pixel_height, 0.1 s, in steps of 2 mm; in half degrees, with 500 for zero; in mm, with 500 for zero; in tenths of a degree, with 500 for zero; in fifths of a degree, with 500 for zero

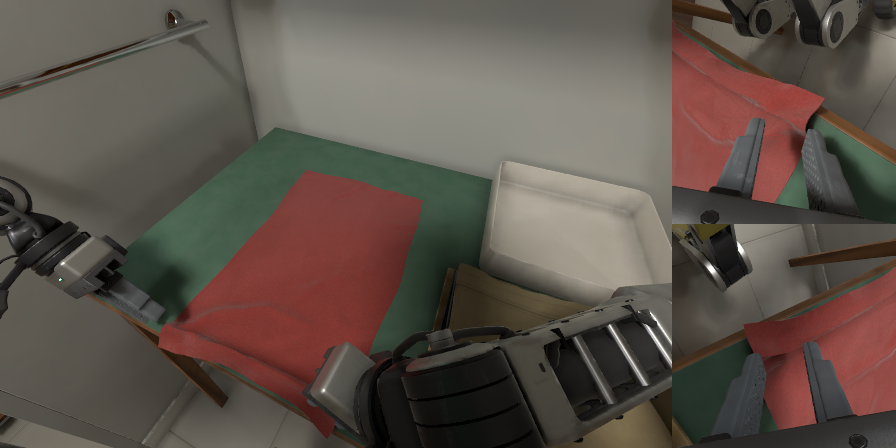R -5 386 88, -39 90 21, -78 -44 45, 30. L -268 394 208, 58 79 -20, -75 61 24, 30. Base. Head 11 46. Camera 1228, 0 72 70, 100 0 0

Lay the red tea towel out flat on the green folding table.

R334402429500500500500 L139301428500500500500 B500500500
